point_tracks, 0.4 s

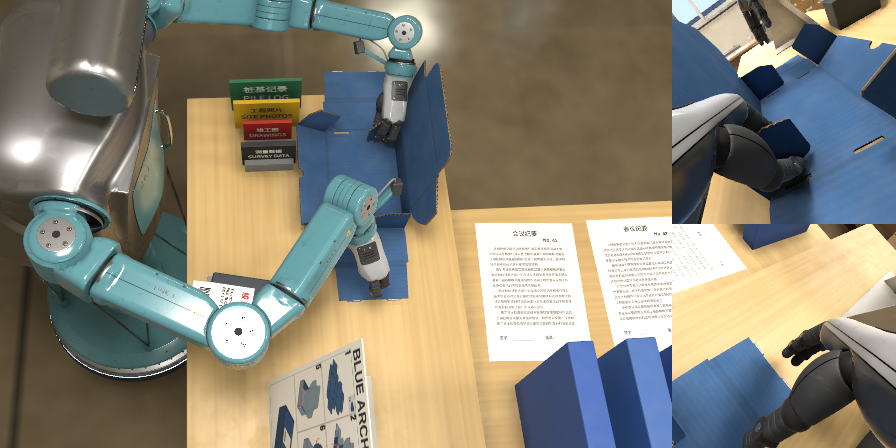R 63 65 1454, -4 4 100, 31 95 -3, 90, tips 15 -6 125, 21 99 125, 4 100 126. L 92 -189 1669, -25 57 78, -15 -82 55, 0, tips 22 -41 123, 20 -54 126, 4 -48 122. Base. Camera 1453, 6 -41 -91
0: (374.7, 257.9, 1.334)
1: (359.9, 229.6, 1.455)
2: (378.4, 286.3, 1.452)
3: (0.015, -0.006, 0.125)
4: (0.021, 0.099, 0.125)
5: (0.004, 0.100, 0.126)
10: (396.0, 94.5, 1.576)
11: (377.4, 130.4, 1.675)
12: (379.1, 137.5, 1.664)
13: (0.022, -0.041, 0.123)
14: (0.020, -0.054, 0.126)
15: (0.004, -0.048, 0.122)
base: (0.000, 0.000, 0.000)

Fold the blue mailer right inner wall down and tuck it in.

0: (373.1, 272.7, 1.378)
1: (359.3, 243.8, 1.500)
2: (376.2, 299.2, 1.496)
3: (0.016, -0.005, 0.125)
5: (0.004, 0.101, 0.126)
10: (396.1, 99.2, 1.592)
11: (376.3, 133.4, 1.692)
12: (378.0, 140.6, 1.681)
13: (0.017, -0.050, 0.120)
14: (0.020, -0.042, 0.122)
15: (0.004, -0.047, 0.123)
